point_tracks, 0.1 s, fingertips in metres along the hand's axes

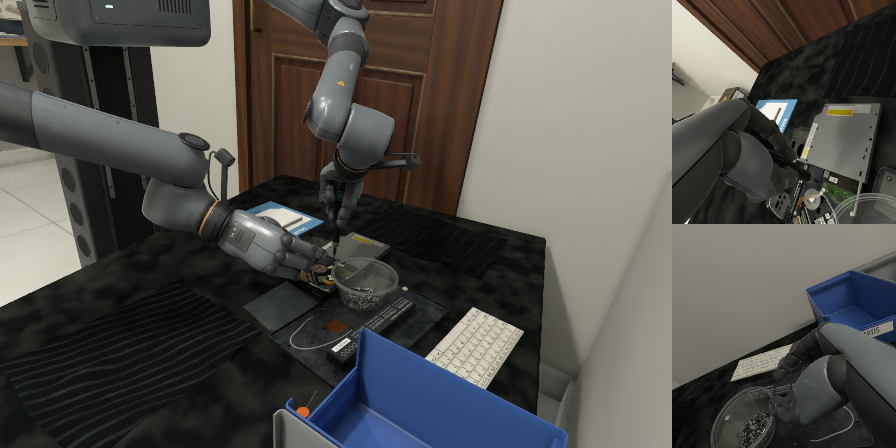R -39 44 641, 69 28 67, 55 39 -73, 8, tips 16 29 123, 25 64 125, 6 44 75, -13 40 67. L 7 -13 789, -15 88 44, 26 47 -84, 8, tips 16 -34 123, 24 -57 124, 6 -59 124, -14 -43 56. Base. Camera 960, 7 -90 -44
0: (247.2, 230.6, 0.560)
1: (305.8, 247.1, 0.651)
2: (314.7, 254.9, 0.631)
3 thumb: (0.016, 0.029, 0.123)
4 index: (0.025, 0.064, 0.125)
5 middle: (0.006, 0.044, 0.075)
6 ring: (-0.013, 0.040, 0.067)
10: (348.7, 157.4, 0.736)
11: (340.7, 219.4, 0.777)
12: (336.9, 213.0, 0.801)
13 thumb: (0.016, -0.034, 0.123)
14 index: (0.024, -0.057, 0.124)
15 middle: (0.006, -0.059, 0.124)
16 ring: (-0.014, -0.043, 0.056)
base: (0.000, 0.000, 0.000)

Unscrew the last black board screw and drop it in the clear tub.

0: (246.7, 231.0, 0.559)
1: (305.3, 247.4, 0.650)
2: (314.3, 255.3, 0.630)
3 thumb: (0.017, 0.029, 0.124)
4 index: (0.025, 0.063, 0.125)
10: (348.4, 157.9, 0.735)
11: (340.0, 219.1, 0.780)
12: (337.2, 214.4, 0.797)
13 thumb: (0.021, -0.070, 0.105)
14 index: (0.023, -0.039, 0.115)
15 middle: (0.006, -0.039, 0.112)
16 ring: (-0.013, -0.042, 0.057)
